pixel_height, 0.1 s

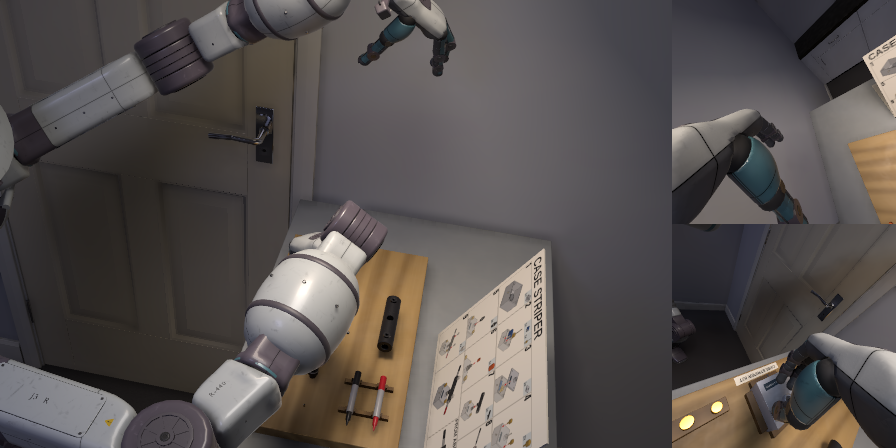R 15 1028 1064, 1 100 -3, -41 3 91, 29, tips 22 33 153, 34 82 155, 9 82 154. L 167 681 1332, -21 93 30, -97 -16 -21, 119, tips 21 14 152, 30 -130 154, 6 -130 154. Base. Camera 1157, 4 63 78, 100 -6 0

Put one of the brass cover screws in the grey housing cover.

R302299128502546498499t500499500i500501500m500500500 L402060477t500500500 B500500500
